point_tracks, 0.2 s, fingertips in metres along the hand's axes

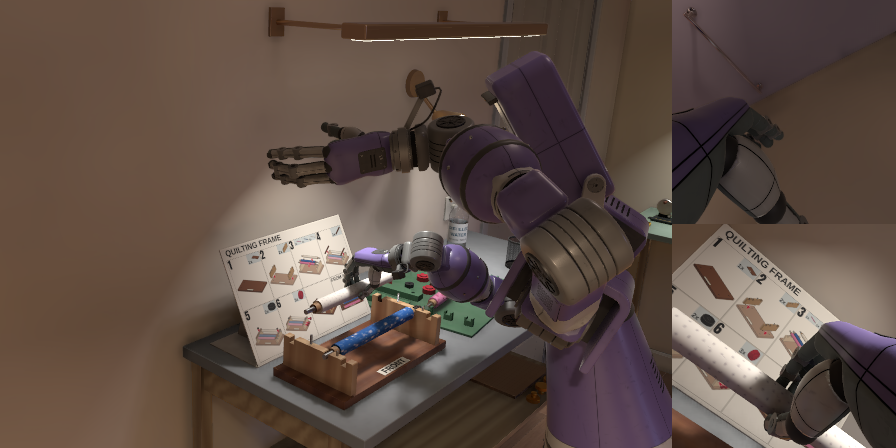R 46 150 1697, -33 76 55, -71 -59 39, 25, tips 15 26 124, 21 66 126, 4 66 126, -12 65 122. L -50 -122 1088, -76 -22 61, 63 -46 62, 96, tips 15 12 123, 21 -106 124, 4 -106 125, -13 -107 122. Base. Camera 805, 4 -95 -30
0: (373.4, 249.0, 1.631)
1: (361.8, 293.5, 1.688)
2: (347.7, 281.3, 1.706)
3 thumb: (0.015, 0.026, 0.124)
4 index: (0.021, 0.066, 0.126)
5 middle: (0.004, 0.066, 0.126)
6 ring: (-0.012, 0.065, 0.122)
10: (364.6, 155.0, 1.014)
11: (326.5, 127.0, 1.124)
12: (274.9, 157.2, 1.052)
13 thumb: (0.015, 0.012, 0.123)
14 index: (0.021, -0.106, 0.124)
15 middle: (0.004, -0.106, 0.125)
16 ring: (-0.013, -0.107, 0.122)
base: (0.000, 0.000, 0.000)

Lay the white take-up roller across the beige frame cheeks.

0: (361.4, 261.5, 1.613)
1: (347.3, 303.6, 1.674)
2: (337.9, 295.2, 1.685)
3 thumb: (0.015, 0.042, 0.120)
4 index: (0.020, 0.057, 0.123)
5 middle: (0.004, 0.062, 0.124)
6 ring: (-0.013, 0.063, 0.121)
10: (364.8, 154.9, 1.014)
11: (326.8, 126.8, 1.123)
12: (275.1, 157.0, 1.051)
